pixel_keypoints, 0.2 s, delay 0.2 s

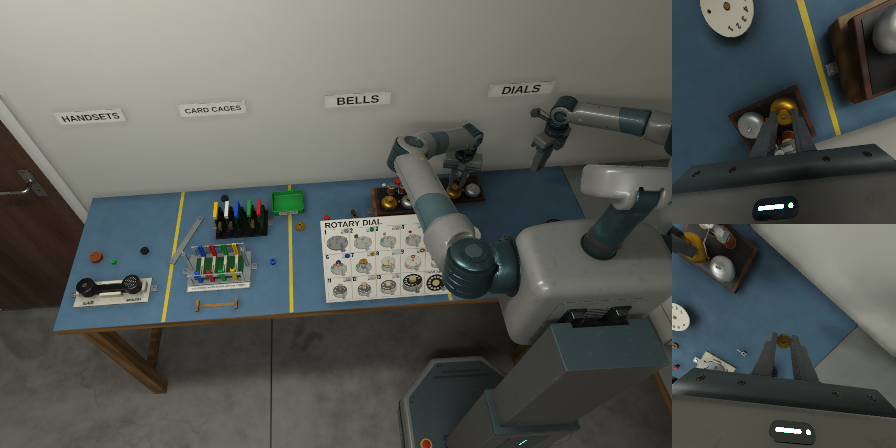R 728 -209 1670, 2 58 81, 84 -46 30, 25. L 452 -142 1756, 2 58 81, -98 -13 12, 25. Base. Camera 1421, -2 -58 -81

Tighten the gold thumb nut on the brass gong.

R711376500697414502701410498 L623411500616440501618445498 B500500500
